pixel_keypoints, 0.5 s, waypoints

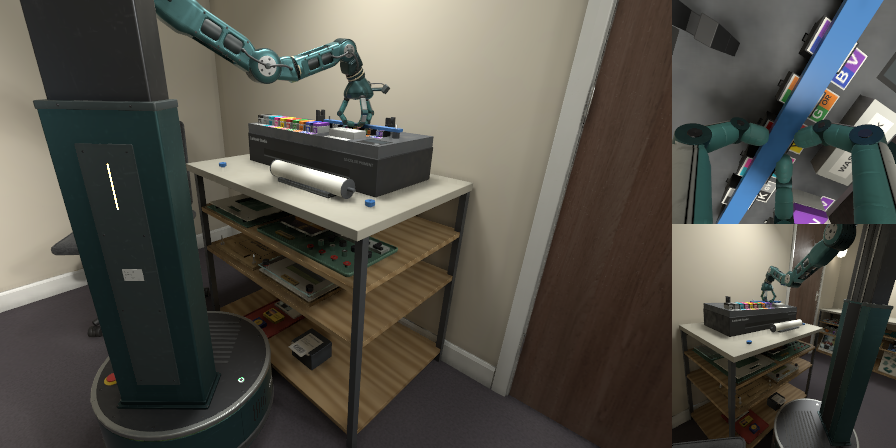R 75 -329 1209, 1 96 27, -70 20 -68, 28, tips 0 -26 135, 18 10 135, -18 10 135. Base. Camera 1107, 2 -92 -38

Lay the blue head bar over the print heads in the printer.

R521299500527355503515355497t500496500i502501500m498501500 B500500500
